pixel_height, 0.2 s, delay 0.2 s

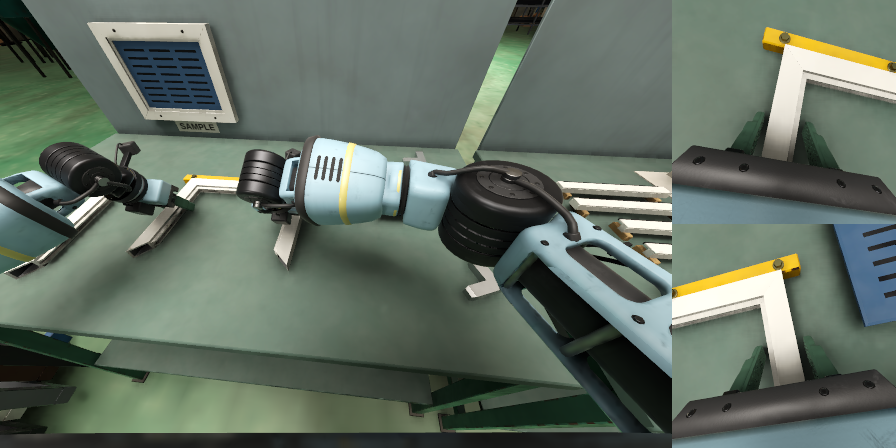R -102 384 396, 4 85 52, 100 0 -9, 54. L -403 385 423, 5 85 52, 100 0 -10, 54. Base. Head 0 47. Camera 404, 0 73 68, 100 0 0

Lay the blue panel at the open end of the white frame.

R298198063498500502500 L175190063498500499500 B500500500
